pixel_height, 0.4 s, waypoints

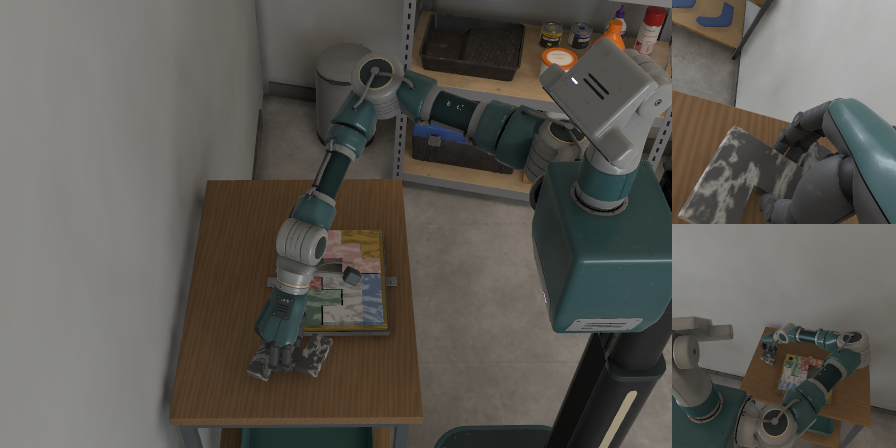R -91 1178 761, 0 100 0, -38 0 -92, 34, tips 15 22 124, 24 71 125, 7 71 125, -10 42 57, -22 41 51. Base. Camera 1241, -1 74 68, 100 1 0

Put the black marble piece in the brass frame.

R298299085500552499485t501516496i499490498m500492497r500501500l501499500 B500500500
